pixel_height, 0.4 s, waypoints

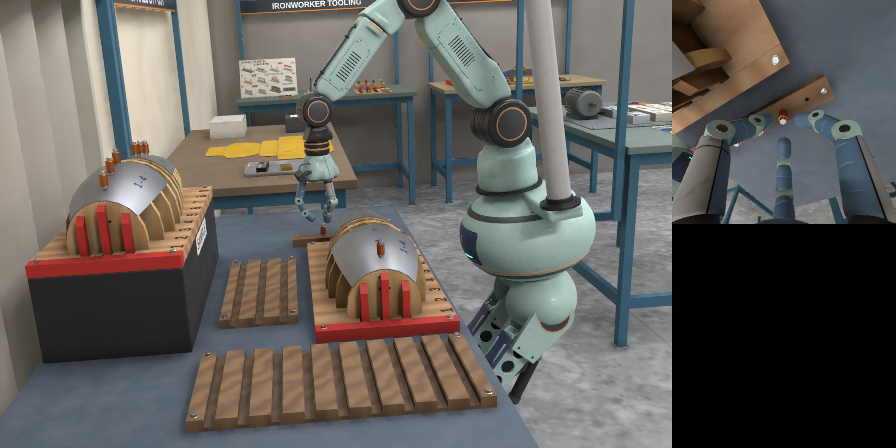R -57 446 1614, 1 100 0, -56 1 83, 30, tips 0 -22 147, 20 11 146, -20 12 147. Base. Camera 517, -1 28 96, 100 5 0

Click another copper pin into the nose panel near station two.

R321218061500500500501i500500500m500500499 B500500500
